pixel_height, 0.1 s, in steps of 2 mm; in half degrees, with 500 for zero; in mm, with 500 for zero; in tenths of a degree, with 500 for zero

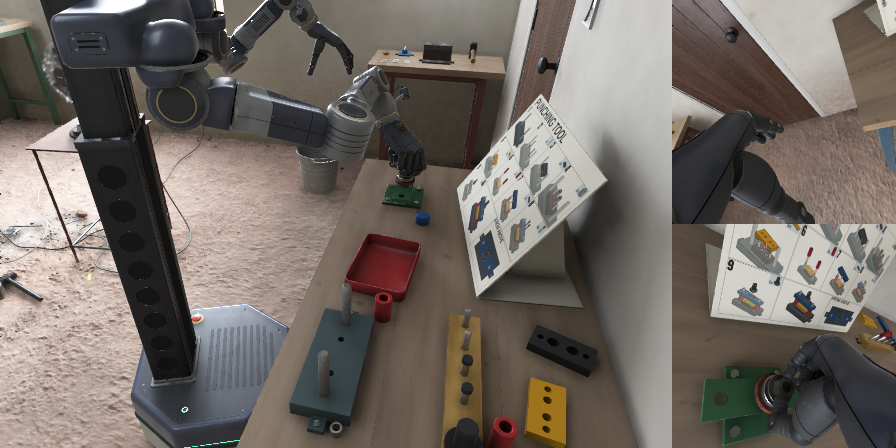R 178 535 1031, 1 100 0, 70 -1 -71, 9, tips 18 29 107, 18 63 108, 7 43 74, -10 40 66, -21 39 60. L -16 373 1382, 0 100 0, -99 0 -15, 96, tips 15 12 123, 21 -106 124, 4 -106 125, -13 -107 122, -28 -104 102. Base. Camera 1425, 0 55 83, 100 0 0

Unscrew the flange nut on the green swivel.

R405173445500455500491t501515492i503485490m500500498r500500497l501500497 L329070526500500500500 B500500500
